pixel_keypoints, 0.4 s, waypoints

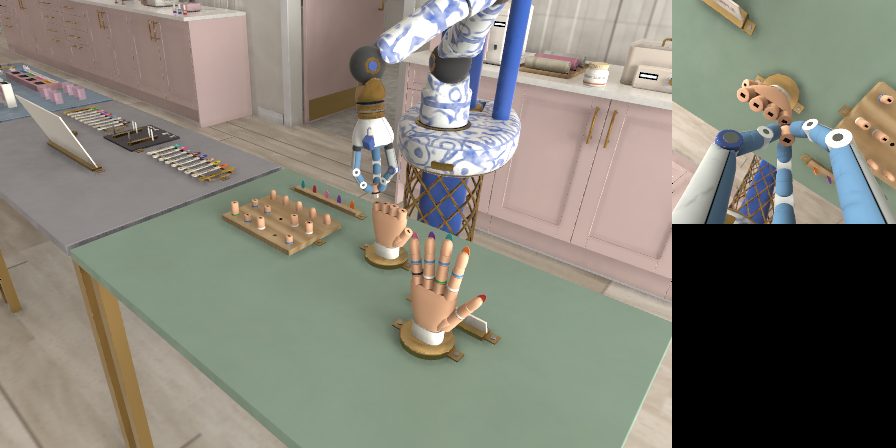R 88 -85 1084, 10 92 37, -77 -16 61, 12, tips 0 -12 145, 14 8 146, -12 7 146. Base. Camera 622, 2 -87 -49

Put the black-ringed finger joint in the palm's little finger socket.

R536365502543447506536445499t501510495i479491487m521493488 B500500500
